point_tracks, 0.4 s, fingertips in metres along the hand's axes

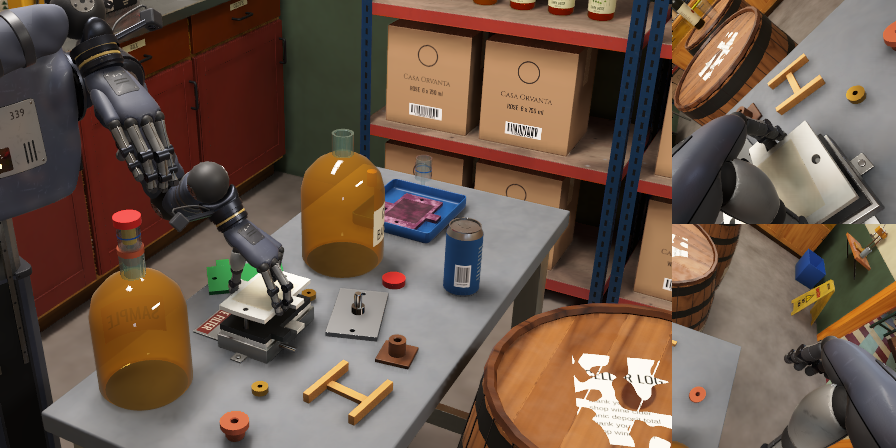R -261 -80 1267, 0 88 47, 68 35 -64, 96, tips 15 -12 123, 21 106 124, 4 106 125, -13 107 122, -28 104 102. L -139 130 1650, 3 87 49, -83 -25 50, 94, tips 15 8 124, 24 -101 126, 6 -100 126, -10 -42 57, -21 -41 52. Camera 987, 0 -88 -47
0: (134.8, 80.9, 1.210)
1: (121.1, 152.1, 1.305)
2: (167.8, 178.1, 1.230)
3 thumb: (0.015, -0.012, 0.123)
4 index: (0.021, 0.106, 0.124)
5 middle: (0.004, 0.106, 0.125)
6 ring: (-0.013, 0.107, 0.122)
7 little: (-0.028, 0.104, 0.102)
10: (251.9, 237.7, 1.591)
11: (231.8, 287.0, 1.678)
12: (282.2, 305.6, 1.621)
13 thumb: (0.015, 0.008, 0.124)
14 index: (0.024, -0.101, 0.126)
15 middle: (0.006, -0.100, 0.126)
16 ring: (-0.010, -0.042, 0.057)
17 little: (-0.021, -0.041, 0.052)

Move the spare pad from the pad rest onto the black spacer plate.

0: (134.9, 80.9, 1.211)
1: (121.2, 152.1, 1.305)
2: (167.9, 178.0, 1.230)
10: (252.3, 241.4, 1.595)
11: (235.4, 291.7, 1.678)
12: (279.2, 307.9, 1.629)
13 thumb: (0.015, 0.002, 0.126)
14 index: (0.023, -0.096, 0.127)
15 middle: (0.006, -0.097, 0.126)
16 ring: (-0.010, -0.043, 0.057)
